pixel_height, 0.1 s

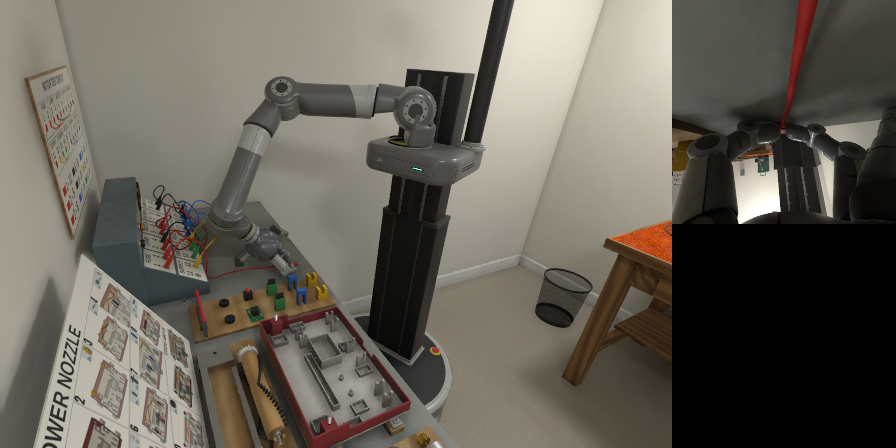R -106 601 962, 59 72 36, -37 -14 92, 5, tips 0 -16 157, 30 124 157, 0 12 160, -30 125 157. Base. Camera 609, 3 43 90, 100 -6 0

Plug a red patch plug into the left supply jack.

R290263005501500500495t500500499i500494505m500494497r500493506 B500500500
